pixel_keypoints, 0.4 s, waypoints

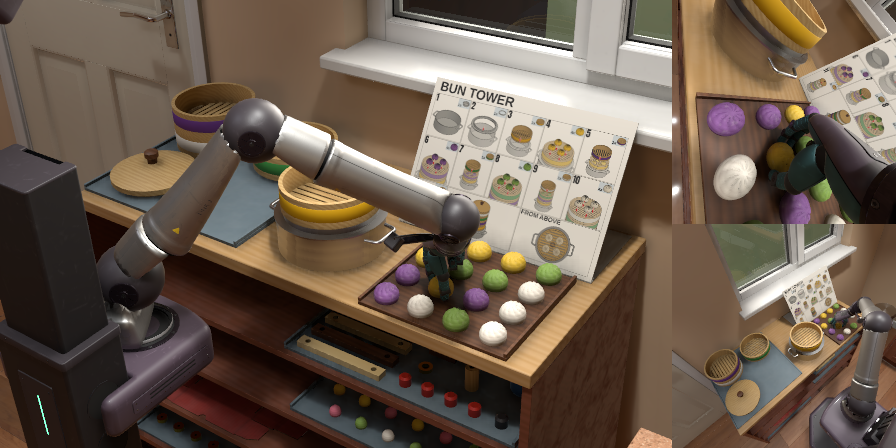R 189 110 1772, 14 84 53, -15 -51 85, 41, tips 15 17 124, 24 74 126, 6 74 125, -10 40 67, -21 39 59. Base. Camera 1045, -5 -85 -52

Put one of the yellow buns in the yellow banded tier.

R597507500606600504600578496t500505499i500498499m500498499r500500498l501501497 B500500500
